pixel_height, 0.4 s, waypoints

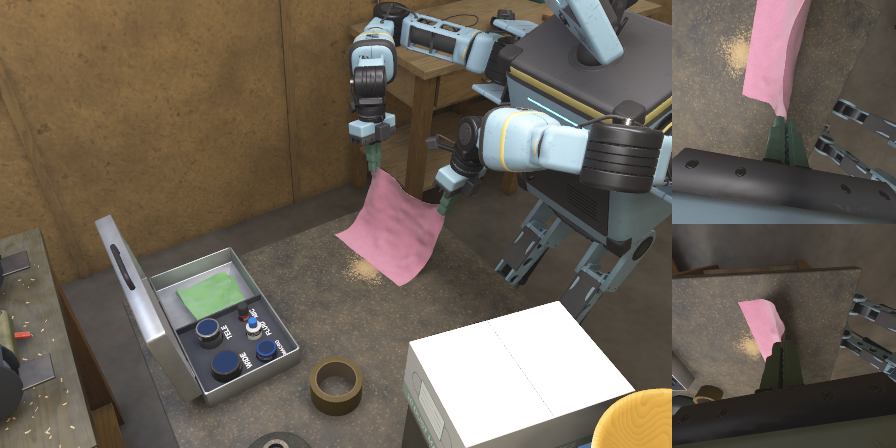R 92 754 1109, 8 98 -21, 76 8 65, 2. L 239 753 941, -20 97 10, 76 9 64, 2. Base. Camera 930, 0 65 76, 100 0 0

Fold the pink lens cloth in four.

R381169151499500501501 L450211152499500501501 B500500500
